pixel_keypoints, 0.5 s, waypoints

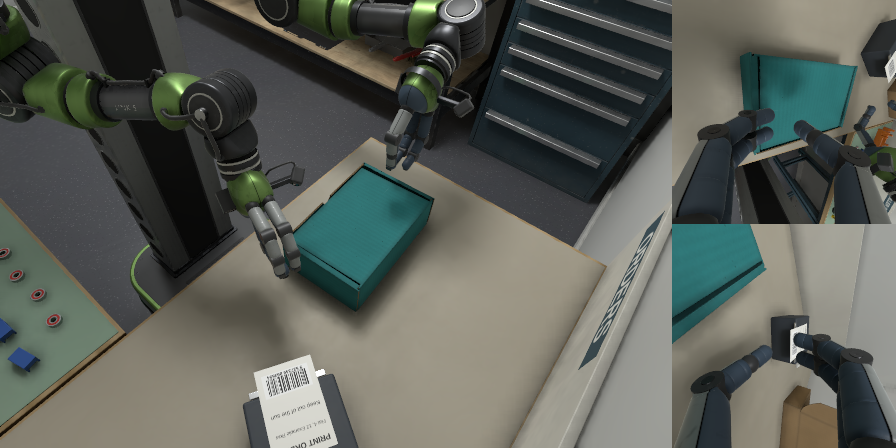R -73 59 598, 42 90 -11, 25 -23 -94, 24, tips 0 -22 144, 12 19 145, -12 20 145. L 105 -110 724, -27 87 41, -55 21 -81, 21, tips 0 20 146, 12 -19 146, -12 -19 147. Base. Camera 1447, 2 -62 -78

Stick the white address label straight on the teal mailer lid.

R418549500438674466439670455t500498502i500504502m500503502 L585297500554404497566401503t500500500i500500500m500500500 B500500500
